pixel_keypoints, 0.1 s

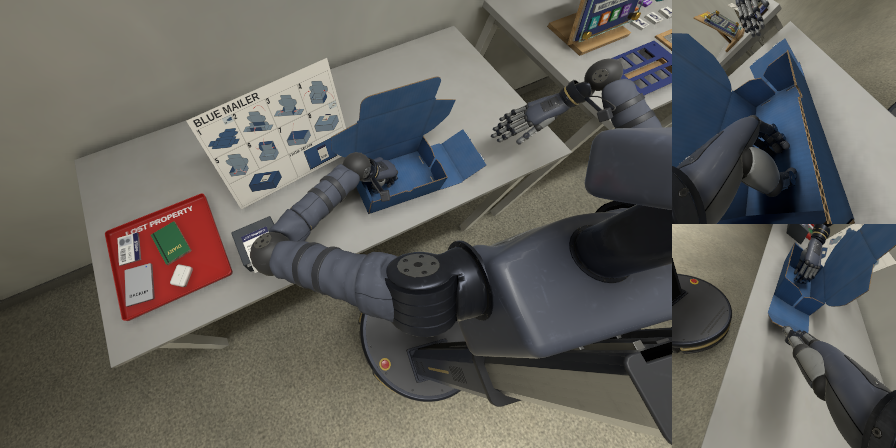R 599 -274 948, 16 36 92, -98 14 12, 29, tips 57 103 74, 27 142 98, 4 153 103, -17 143 100, -39 122 86. L 149 -119 982, 1 38 93, -82 54 -21, 31, tips 15 -26 123, 21 -70 125, 4 -72 125, -13 -74 121, -27 -76 109. Base. Camera 880, -1 -38 -92

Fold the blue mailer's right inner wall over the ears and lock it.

R705333515695370514677375513t499501499i500501498m500501499r500502498l500501499 L550414504537452502552438504t500502501i500499500m500500500l500500500 B500500500
